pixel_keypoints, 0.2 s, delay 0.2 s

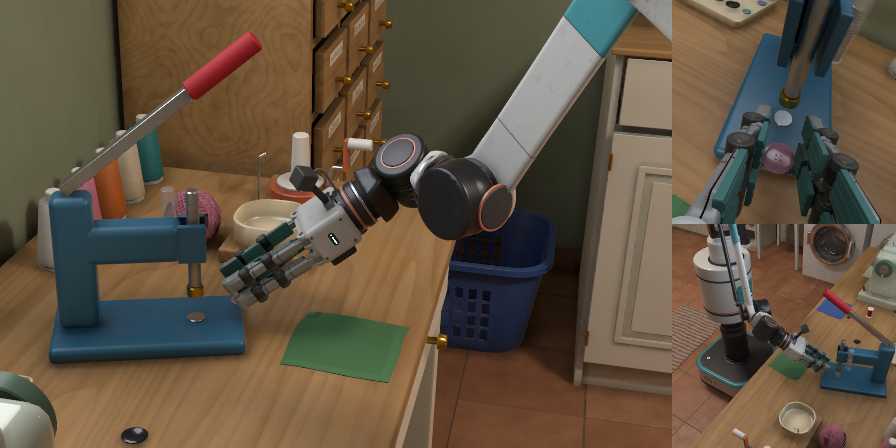R -117 71 1423, -83 55 10, -16 -41 90, 29. Camera 733, 2 -91 -42

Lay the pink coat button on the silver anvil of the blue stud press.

R466511499389600500387576497
